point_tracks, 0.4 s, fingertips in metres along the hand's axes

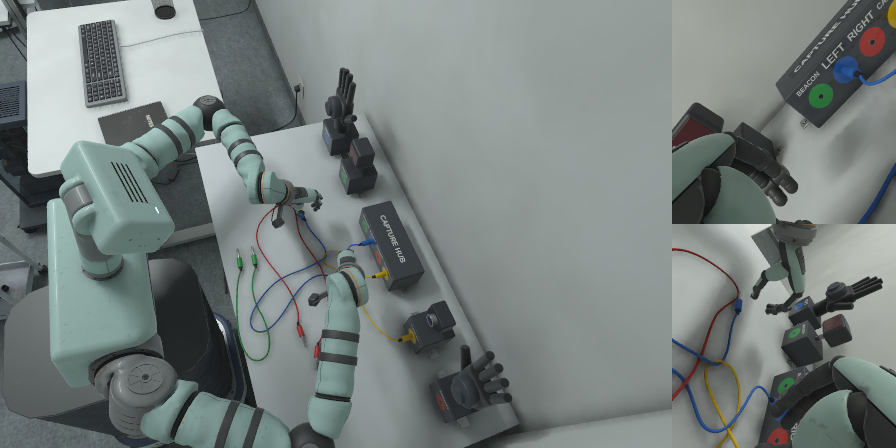R 32 116 1025, 16 42 89, -4 -90 43, 23, tips 13 22 104, 18 57 106, 3 57 106. L -75 -39 1172, 2 42 91, -91 39 -16, 23, tips 12 -21 104, 18 -57 105, 3 -57 105. Base. Camera 1872, 8 -50 -86
0: (341.2, 253.4, 0.918)
1: (348.8, 279.8, 1.016)
2: (347.9, 262.9, 1.035)
3 thumb: (0.013, 0.022, 0.104)
4 index: (0.018, 0.057, 0.106)
5 middle: (0.003, 0.057, 0.106)
10: (303.8, 187.3, 1.063)
11: (300.4, 211.8, 1.169)
12: (314.8, 205.7, 1.176)
13 thumb: (0.012, -0.021, 0.104)
14 index: (0.018, -0.057, 0.105)
15 middle: (0.003, -0.057, 0.105)
base: (0.000, 0.000, 0.000)

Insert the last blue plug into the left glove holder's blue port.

0: (341.2, 253.4, 0.918)
1: (348.9, 279.8, 1.016)
2: (347.9, 262.9, 1.035)
4 index: (0.018, 0.058, 0.106)
5 middle: (0.003, 0.057, 0.105)
10: (293.7, 184.4, 1.076)
11: (293.1, 209.8, 1.181)
12: (305.3, 200.6, 1.191)
